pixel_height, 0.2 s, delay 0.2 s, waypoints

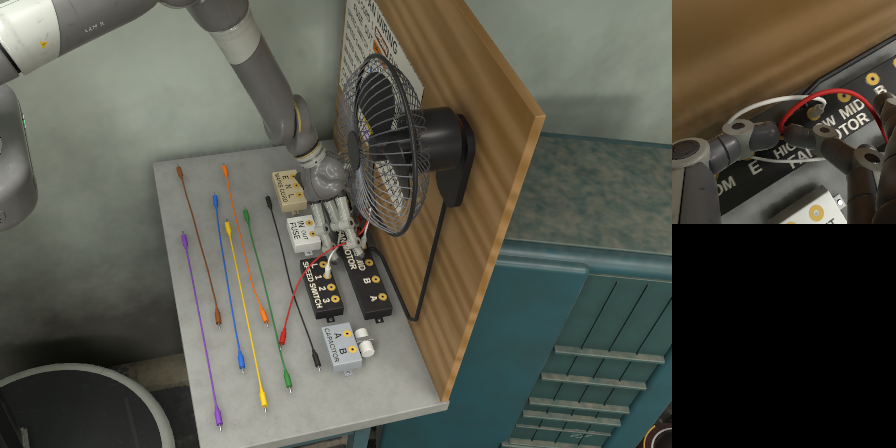R 125 1153 1092, 57 80 -18, -30 0 -95, 3, tips 0 -16 159, 30 95 176, 0 10 161, -30 94 176. Base. Camera 1211, 5 73 68, 100 -7 0

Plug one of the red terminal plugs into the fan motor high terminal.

R356224045500500501497t500515491i500499500m500475483r500500500 B500500499
